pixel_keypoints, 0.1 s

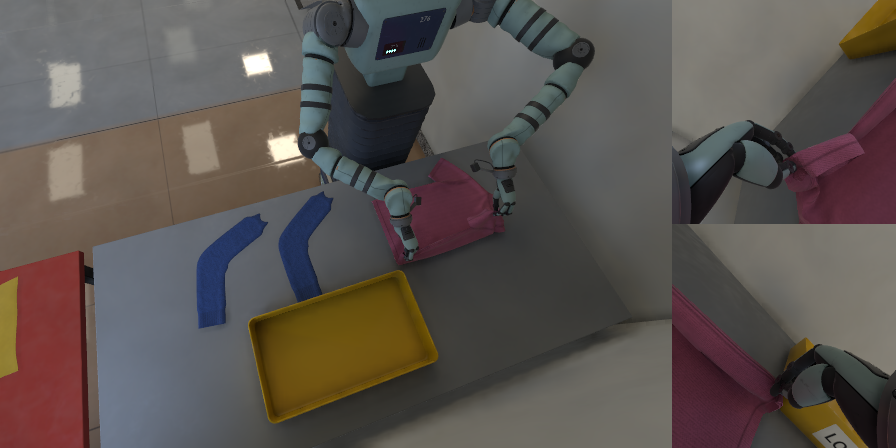R 225 93 982, 4 59 80, 32 76 -57, 0, tips 11 46 99, 17 35 101, 4 48 106. L 514 -43 994, 3 59 81, -31 -76 57, 0, tips 14 -38 102, 23 -47 104, 4 -46 104. Base. Camera 998, 4 -39 -92

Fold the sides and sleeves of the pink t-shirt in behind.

R574506509567535508570543507t505515490i499492495m501489494 L669436519652471516656478516t503477487i493516492m500506497
